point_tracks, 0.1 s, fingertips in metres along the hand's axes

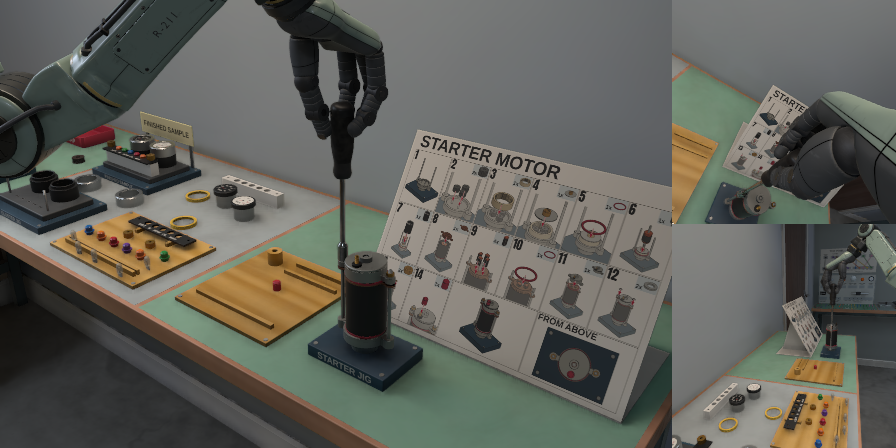R -6 -126 857, 0 90 43, 76 -28 59, 17, tips 18 46 149, 27 77 150, 5 86 151, -16 63 143. Base. Camera 580, -1 -91 -42
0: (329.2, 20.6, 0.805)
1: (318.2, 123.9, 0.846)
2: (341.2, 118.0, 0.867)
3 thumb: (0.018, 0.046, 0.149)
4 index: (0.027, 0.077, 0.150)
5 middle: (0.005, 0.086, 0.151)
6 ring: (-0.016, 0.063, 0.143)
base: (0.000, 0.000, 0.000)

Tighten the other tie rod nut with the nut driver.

0: (331.6, 19.7, 0.811)
1: (324.0, 120.3, 0.859)
2: (340.5, 118.6, 0.865)
3 thumb: (0.019, 0.052, 0.147)
4 index: (0.027, 0.076, 0.150)
5 middle: (0.005, 0.081, 0.149)
base: (0.000, 0.000, -0.001)
